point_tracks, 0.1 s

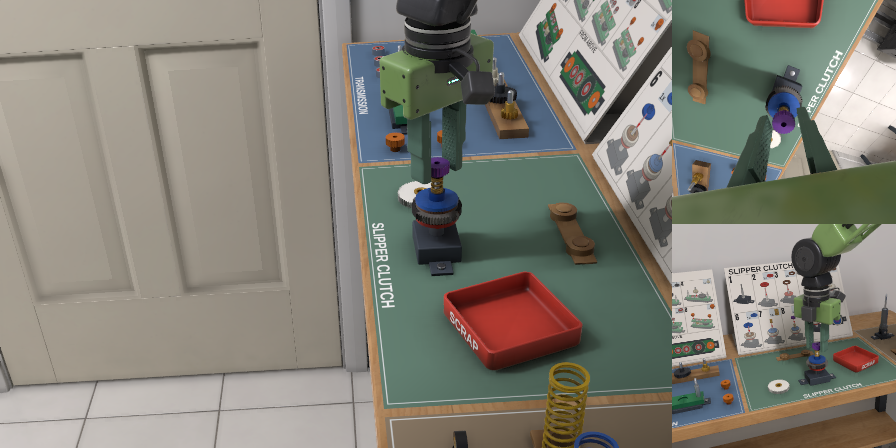R 107 -53 900, 6 85 53, -80 35 -48, 33. Camera 534, -6 -85 -53
0: (436.3, 66.1, 0.837)
1: (454.0, 164.8, 0.913)
2: (416.7, 181.1, 0.888)

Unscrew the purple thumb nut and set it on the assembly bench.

0: (436.4, 66.1, 0.837)
1: (458.9, 168.3, 0.906)
2: (412.1, 177.4, 0.895)
